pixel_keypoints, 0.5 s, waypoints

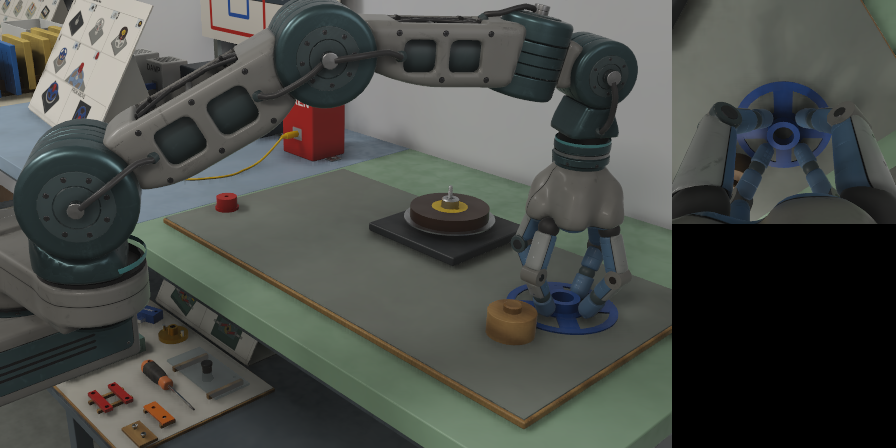R 265 80 935, 0 92 38, 65 29 -70, 44, tips 0 -31 158, 32 0 157, 0 32 157, -32 0 157. Base. Camera 1308, 0 -92 -38

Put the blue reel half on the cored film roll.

R737457501710593491740610509t500519494i475500490m500475490r525500490 B500500500
